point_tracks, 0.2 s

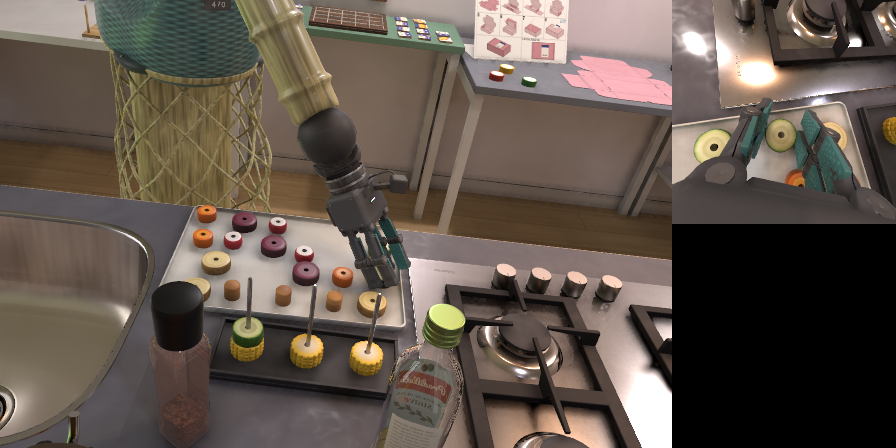R 81 71 905, 41 87 28, -44 46 -77, 40. Base. Camera 592, 11 -82 -56
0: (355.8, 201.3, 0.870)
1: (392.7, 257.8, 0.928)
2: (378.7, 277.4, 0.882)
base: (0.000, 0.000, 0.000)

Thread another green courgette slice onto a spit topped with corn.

0: (353.5, 197.7, 0.861)
1: (390.8, 255.2, 0.917)
2: (376.7, 274.7, 0.872)
